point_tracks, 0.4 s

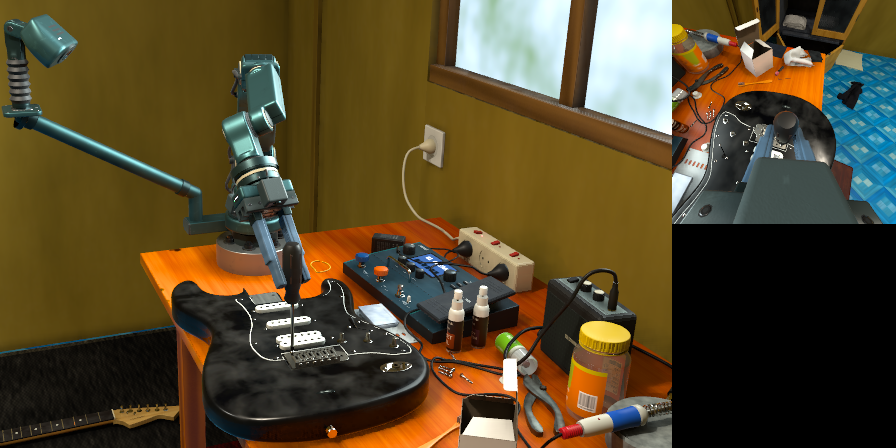R -62 73 1186, 33 90 -28, -85 16 -49, 26. Camera 1359, 3 -94 -34
0: (263.4, 198.0, 1.220)
1: (304.8, 272.4, 1.198)
2: (275.5, 278.8, 1.175)

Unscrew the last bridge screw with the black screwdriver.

0: (244.3, 205.8, 1.196)
1: (294.1, 276.5, 1.195)
2: (285.7, 281.2, 1.179)
